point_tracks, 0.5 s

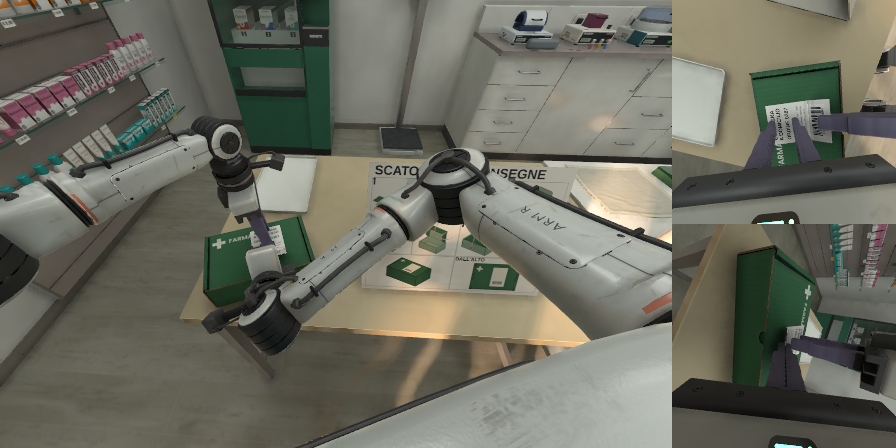R -150 73 554, -26 -19 95, -18 -95 -24, 0. L -175 24 603, 8 64 76, 33 71 -63, 30. Base. Head -17 48. Camera 1358, 0 -67 -74
0: (269.0, 276.5, 0.441)
1: (269.6, 259.4, 0.557)
2: (267.4, 251.2, 0.552)
10: (246.1, 197.6, 0.511)
11: (265.2, 240.5, 0.587)
12: (262.2, 225.4, 0.619)
base: (0.000, 0.000, 0.000)
head: (-0.295, 0.838)

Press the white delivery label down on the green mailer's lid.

0: (268.4, 275.1, 0.433)
1: (270.1, 261.6, 0.551)
2: (265.8, 245.8, 0.542)
10: (246.4, 199.8, 0.517)
11: (265.4, 242.3, 0.592)
12: (262.5, 227.2, 0.624)
head: (-0.293, 0.836)
